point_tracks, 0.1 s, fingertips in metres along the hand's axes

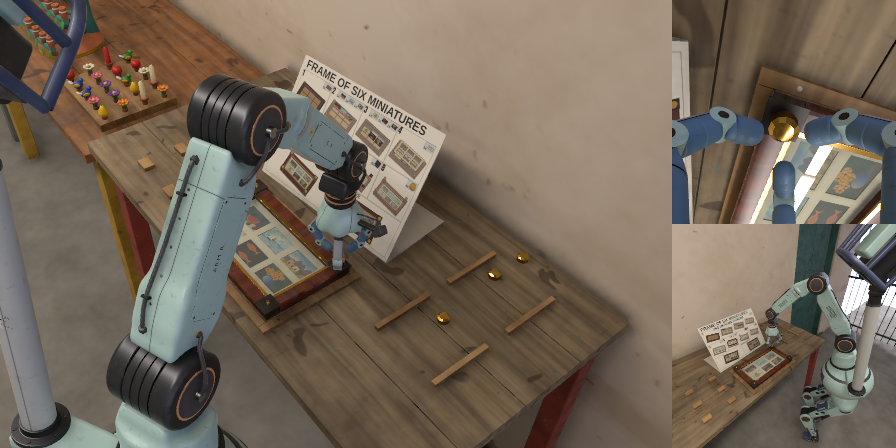R 6 62 1399, -1 72 69, -89 30 -33, 34, tips 0 -25 132, 21 13 132, -22 12 132. Base. Camera 1075, 1 -72 -69
0: (339.1, 210.2, 1.316)
1: (349.8, 249.6, 1.407)
2: (326.2, 257.9, 1.390)
3 thumb: (0.000, -0.025, 0.132)
4 index: (0.021, 0.013, 0.132)
5 middle: (-0.022, 0.012, 0.132)
base: (0.000, 0.000, 0.000)

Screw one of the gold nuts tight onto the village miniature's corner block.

0: (339.2, 210.7, 1.317)
1: (348.9, 249.0, 1.411)
2: (327.1, 259.5, 1.388)
3 thumb: (0.000, -0.024, 0.132)
4 index: (0.021, 0.012, 0.133)
5 middle: (-0.021, 0.012, 0.133)
